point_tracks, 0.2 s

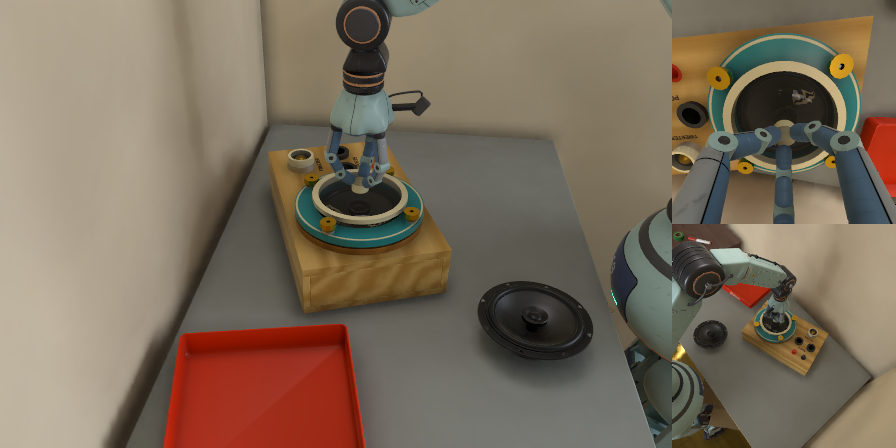R 39 -77 1014, 0 82 58, -39 53 -75, 13, tips 0 -12 144, 14 8 145, -14 8 145. Base. Camera 688, 1 -82 -58
0: (361.6, 104.3, 0.945)
1: (363.4, 169.4, 1.026)
2: (355.9, 179.4, 1.001)
3: (0.000, -0.012, 0.144)
4: (0.014, 0.008, 0.145)
5: (-0.014, 0.008, 0.145)
base: (0.000, 0.000, 0.000)

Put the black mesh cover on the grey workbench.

0: (366.6, 92.7, 0.945)
1: (366.7, 160.7, 1.021)
2: (361.8, 166.4, 1.006)
3: (0.000, 0.003, 0.135)
4: (-0.009, -0.005, 0.129)
5: (0.009, -0.005, 0.129)
